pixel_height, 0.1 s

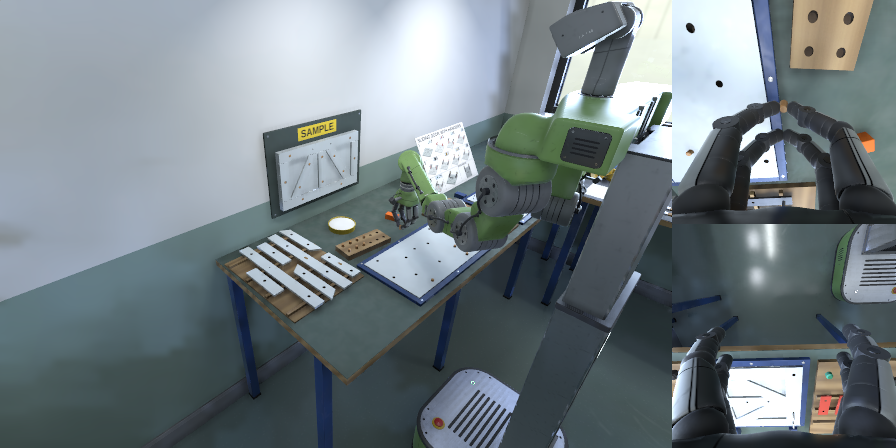R 913 680 1309, 0 100 0, -73 0 -68, 126, tips 18 -74 147, 18 74 147, -18 74 147, -18 -74 147. L 266 739 1245, -1 100 -1, -60 0 80, 6, tips 18 10 147, 18 -12 146, -18 -7 146, -18 6 146. Base. Camera 809, 0 51 86, 100 0 0

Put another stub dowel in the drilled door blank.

R563201129i500500500 L415220070501500499494t500496499i500508497m500505498r500496498 B500500500
